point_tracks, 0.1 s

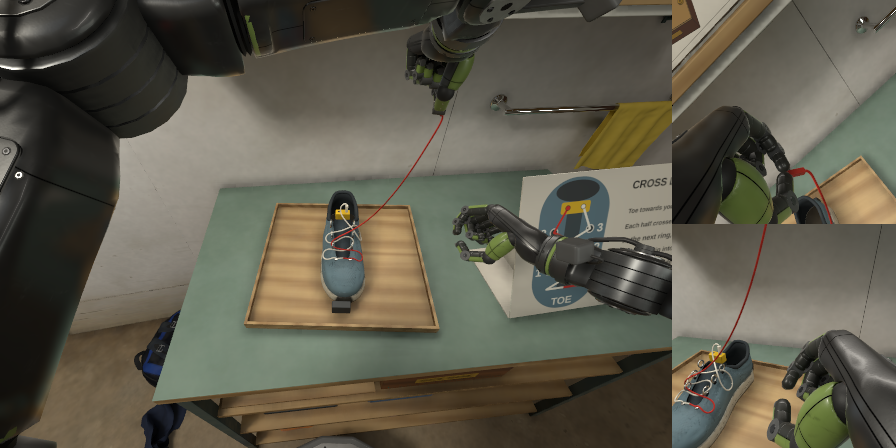R 211 29 504, -66 31 68, 2 -90 43, 3, tips 17 34 106, 18 60 108, 6 43 74, -10 40 66, -21 39 60. L 151 -179 430, 2 54 84, -11 84 -54, 0, tips 17 -37 107, 19 -52 109, 7 -46 63, -10 -43 56, -22 -42 51. Base. Camera 574, 0 -71 -71
0: (528.1, 217.6, 0.422)
1: (453.5, 245.0, 0.499)
2: (451.5, 233.3, 0.509)
3: (0.017, 0.034, 0.106)
4: (0.018, 0.060, 0.108)
5: (0.006, 0.043, 0.074)
6: (-0.010, 0.040, 0.066)
7: (-0.021, 0.039, 0.060)
10: (461.9, 14.7, 0.329)
11: (434.0, 110.1, 0.424)
12: (432.9, 102.1, 0.435)
13: (0.017, -0.037, 0.107)
14: (0.019, -0.052, 0.109)
15: (0.007, -0.046, 0.063)
16: (-0.010, -0.043, 0.056)
17: (-0.022, -0.042, 0.051)
base: (0.000, 0.000, 0.000)

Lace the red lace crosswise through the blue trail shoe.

0: (528.2, 217.7, 0.422)
1: (453.6, 245.1, 0.499)
2: (451.6, 233.4, 0.509)
4: (0.017, 0.060, 0.108)
6: (-0.010, 0.040, 0.065)
10: (450.4, 41.4, 0.369)
11: (439.8, 122.0, 0.463)
12: (438.9, 114.1, 0.473)
13: (0.020, -0.059, 0.092)
14: (0.024, -0.031, 0.091)
16: (-0.010, -0.044, 0.056)
17: (-0.021, -0.042, 0.050)
